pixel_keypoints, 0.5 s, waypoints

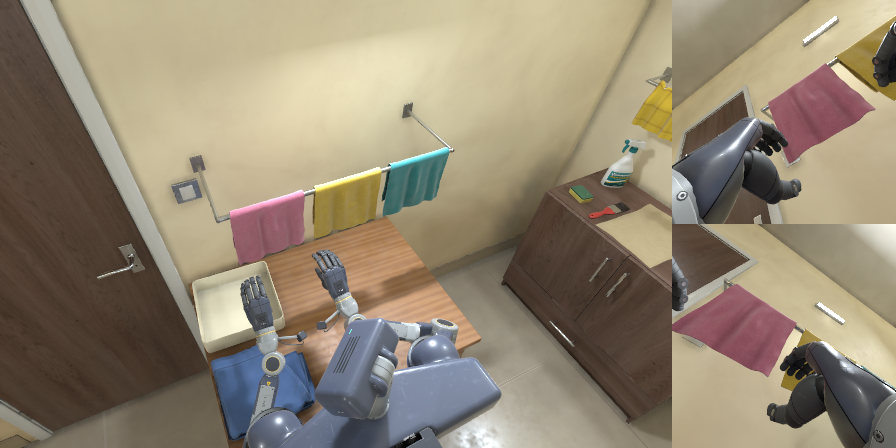R -63 131 1325, -52 -50 69, -5 -79 -61, 52, tips 15 13 124, 21 80 125, 4 80 125, -13 81 121, -27 82 109. L -246 200 1264, -33 -57 75, 7 78 63, 52, tips 15 -13 125, 21 -80 125, 4 -80 126, -12 -81 122, -28 -83 109. Base. Camera 2159, 0 -70 -72

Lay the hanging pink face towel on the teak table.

R488586544468544502470536492t500500500i500500500r500500500l500500500 L421628550415577515415569492t500500500i500500500r500500500l500500500 B500500500
